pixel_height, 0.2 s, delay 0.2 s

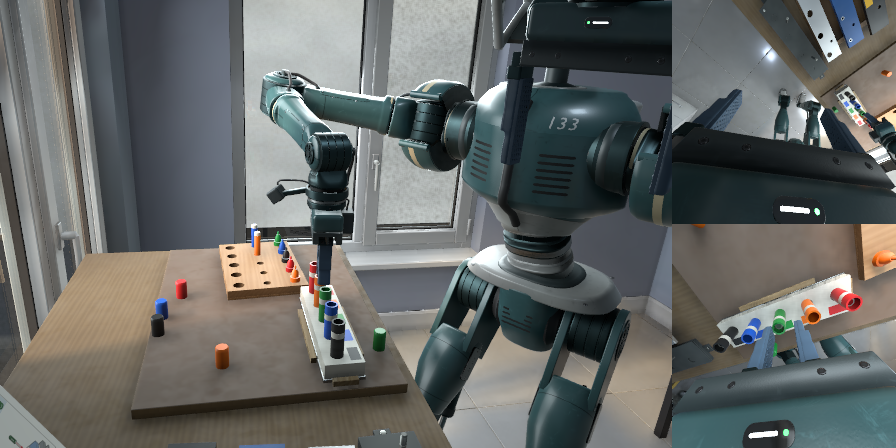R -5 375 802, -1 100 0, -8 0 100, 29. L 206 86 417, 0 100 0, -71 0 70, 110. Base. Camera 509, 1 34 94, 100 -4 0

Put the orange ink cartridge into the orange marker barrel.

R300249141500500500500 L579162423
